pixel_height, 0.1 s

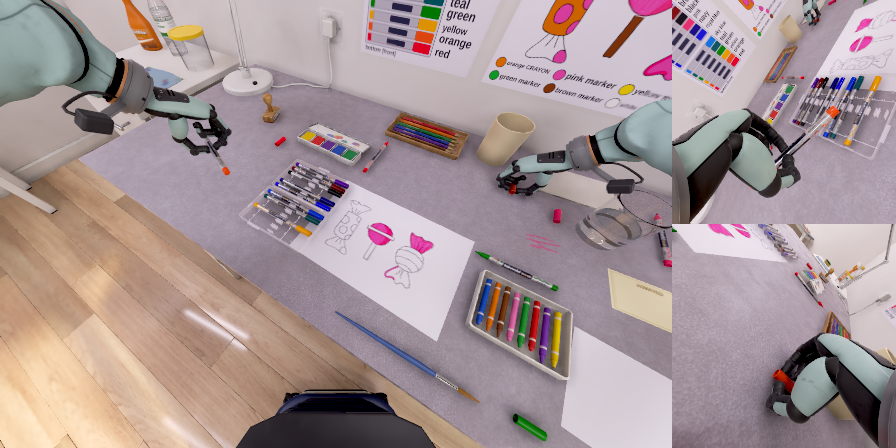R 400 390 346, -1 100 -1, -88 0 48, 4, tips 14 27 90, 15 49 91, 5 37 62. L -220 265 331, 0 100 0, -80 0 -60, 0, tips 15 -30 90, 15 -47 91, 6 -38 53. Base. Head 0 33. Camera 387, 0 84 55, 100 0 0

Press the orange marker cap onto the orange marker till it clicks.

R508190000500500500496t501504498i501497498m500500497 L213150123500500500500t500494497i502506497m500500501 B500500500
